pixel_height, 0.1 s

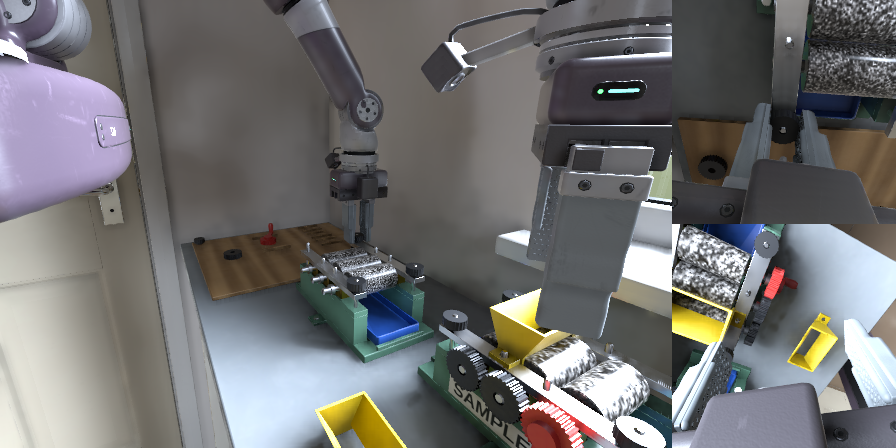R 147 93 203, 0 100 0, -44 0 -90, 94. L 40 200 604, -1 100 0, -93 0 -37, 23. Base. Camera 304, 0 28 96, 100 0 0

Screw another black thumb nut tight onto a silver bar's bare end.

R557270211500500500500 L356233105500554500490 B500500500
